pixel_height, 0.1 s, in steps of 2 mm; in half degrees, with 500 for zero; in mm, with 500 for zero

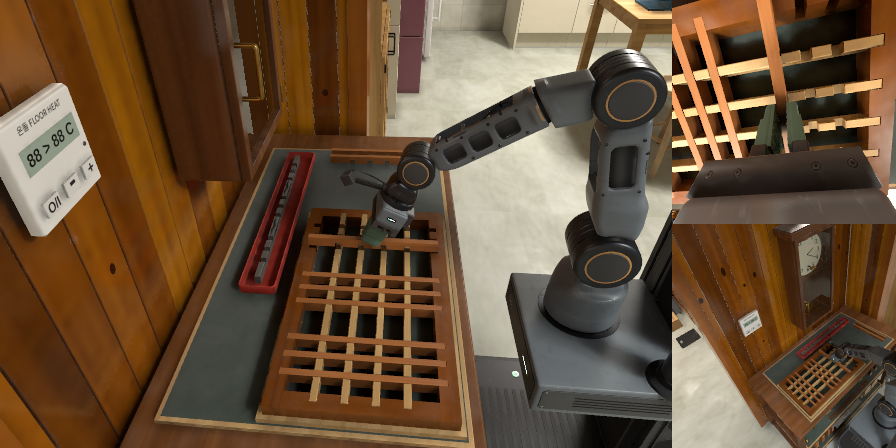R 53 633 790, -43 90 4, 11 0 99, 11. Camera 1488, -2 61 80, 100 3 0

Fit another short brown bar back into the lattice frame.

R371238423500500500489
